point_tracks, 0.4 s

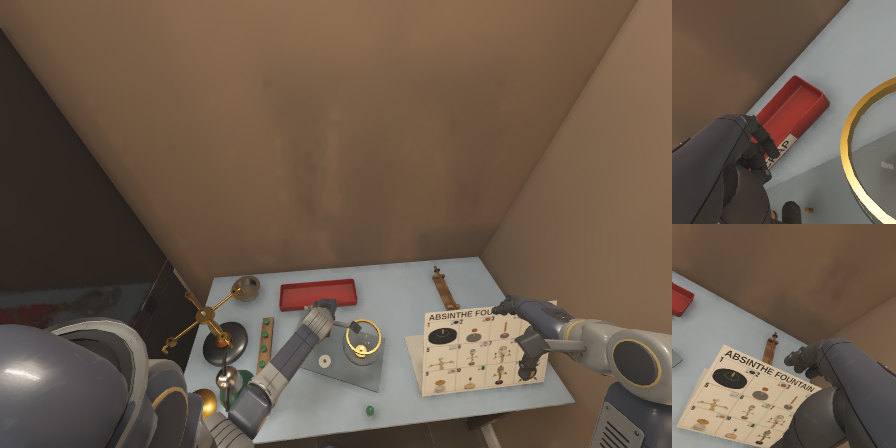R 334 219 473, 0 73 68, 11 -67 73, 96, tips 15 -12 123, 21 106 124, 4 106 125, -13 107 122, -28 104 102. L -19 338 858, 0 74 68, -15 67 -73, 30, tips 16 -16 107, 16 -78 107, 6 -43 74, -10 -40 66, -22 -39 60. Base. Head 18 43. Camera 959, 0 -73 -68
0: (546.2, 306.0, 0.392)
1: (523.5, 371.7, 0.431)
2: (498.6, 309.6, 0.516)
3: (0.015, -0.012, 0.123)
4: (0.021, 0.106, 0.124)
5: (0.004, 0.106, 0.125)
6: (-0.013, 0.107, 0.122)
7: (-0.028, 0.104, 0.102)
10: (328.9, 302.8, 0.776)
11: (328.2, 327.8, 0.839)
12: (330.6, 314.0, 0.876)
13: (0.016, -0.016, 0.107)
14: (0.016, -0.078, 0.107)
15: (0.006, -0.043, 0.074)
16: (-0.010, -0.040, 0.066)
17: (-0.022, -0.039, 0.060)
base: (0.000, 0.000, 0.000)
head: (0.308, 0.746)

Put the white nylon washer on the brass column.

0: (546.2, 305.9, 0.392)
1: (523.6, 371.6, 0.431)
2: (498.6, 309.6, 0.516)
10: (324.2, 332.4, 0.756)
11: (324.9, 355.8, 0.819)
12: (325.6, 340.4, 0.856)
17: (-0.021, -0.039, 0.059)
